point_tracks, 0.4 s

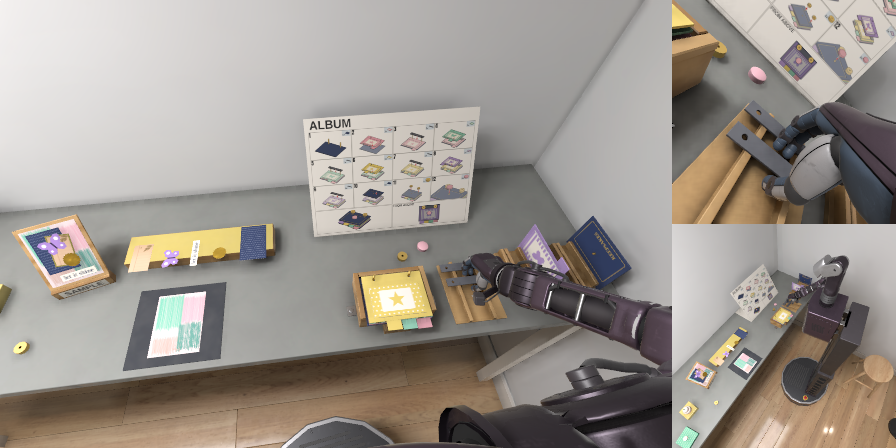R 320 131 783, 0 55 84, -12 -83 55, 27, tips 13 19 104, 20 59 105, 5 59 105, -9 33 55, -18 32 50. Base. Camera 1576, 0 -59 -81
0: (490.3, 254.6, 0.683)
1: (473.9, 287.8, 0.770)
2: (467.0, 269.5, 0.796)
3: (0.013, 0.019, 0.104)
4: (0.020, 0.059, 0.105)
5: (0.005, 0.059, 0.105)
6: (-0.009, 0.033, 0.055)
7: (-0.018, 0.032, 0.050)
base: (0.000, 0.000, 0.000)

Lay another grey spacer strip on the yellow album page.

0: (490.1, 254.8, 0.683)
1: (473.1, 286.1, 0.773)
2: (467.5, 271.3, 0.794)
3: (0.013, 0.023, 0.104)
4: (0.020, 0.054, 0.105)
5: (0.005, 0.054, 0.105)
